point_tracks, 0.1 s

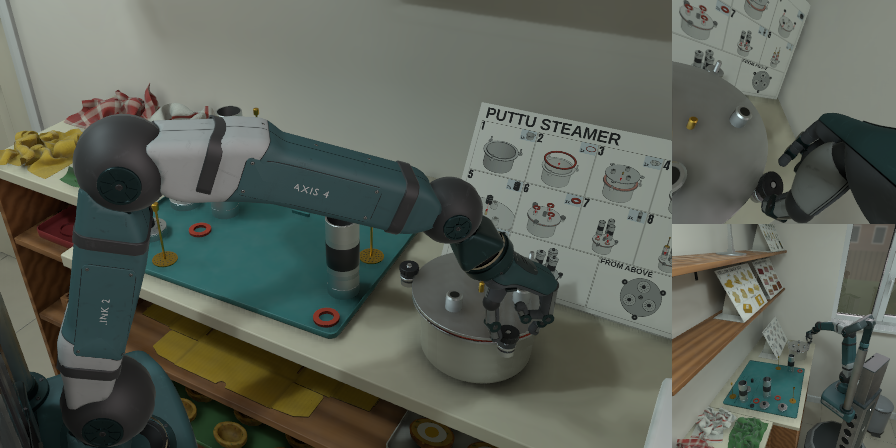R 241 139 943, 1 83 55, 99 -9 11, 24, tips 10 18 124, 15 71 125, 7 43 74. Base. Camera 781, -2 -83 -56
0: (528.3, 254.1, 0.877)
1: (499.8, 328.5, 0.941)
2: (531.8, 325.1, 0.945)
3: (0.010, 0.018, 0.124)
4: (0.015, 0.071, 0.125)
5: (0.007, 0.043, 0.074)
base: (0.000, 0.000, 0.000)

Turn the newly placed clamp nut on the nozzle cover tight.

0: (528.4, 247.2, 0.889)
1: (505.7, 320.5, 0.954)
2: (527.2, 317.8, 0.958)
3: (0.018, 0.024, 0.124)
5: (0.007, 0.043, 0.075)
base: (0.000, 0.000, 0.001)
